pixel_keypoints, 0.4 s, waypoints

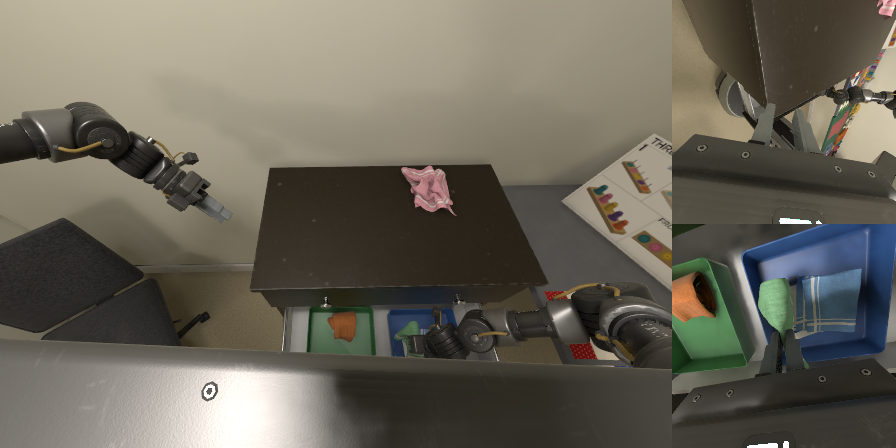R 258 380 811, -8 44 90, 100 2 7, 7. L -281 -21 641, 62 58 54, 73 -16 -67, 26. Base. Camera 1050, 0 -54 -84

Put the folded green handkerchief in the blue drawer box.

R619685572594684561599683562 L342439500 B500500500
